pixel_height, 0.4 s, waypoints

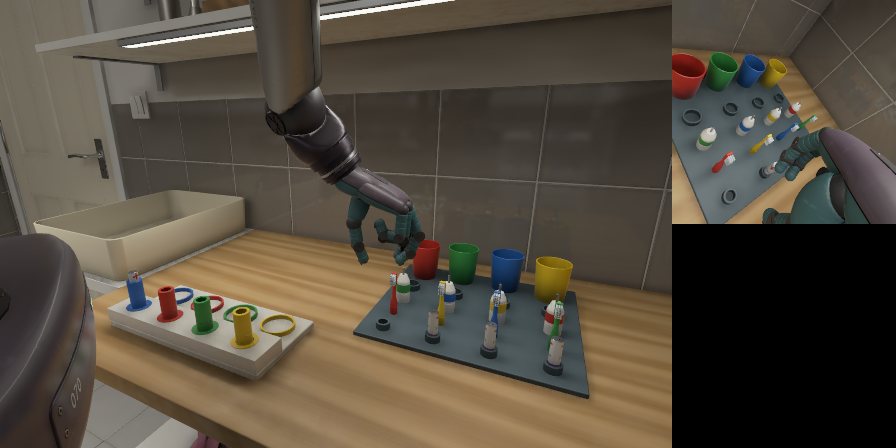R 61 207 519, 0 100 0, 100 0 4, 37, tips 15 21 124, 23 73 125, 6 72 125, -10 40 66, -21 39 60. Base. Camera 351, -1 29 96, 100 3 0

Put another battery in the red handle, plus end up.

R435273117500500500499t500500500i500500500m500501500r500500500l500500500 B500500500
